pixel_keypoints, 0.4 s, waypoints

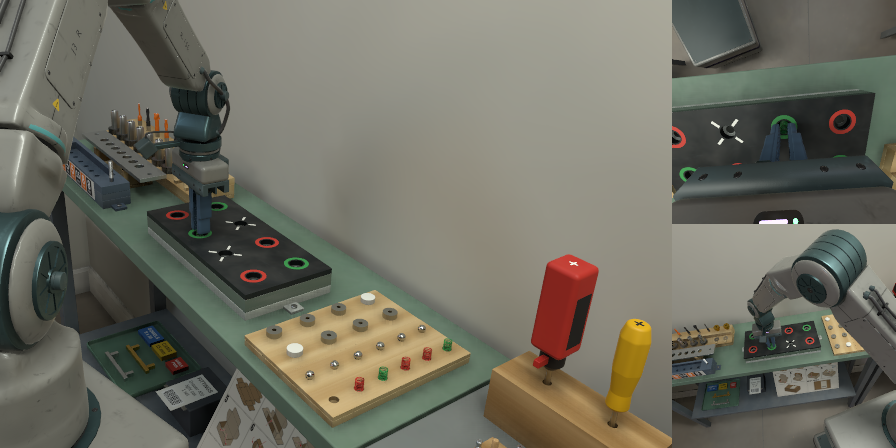R -226 0 1145, -7 91 42, -60 -37 71, 11. Base. Camera 552, 6 -91 -42

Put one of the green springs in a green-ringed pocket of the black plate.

R363398498367504499360495496 B500500500
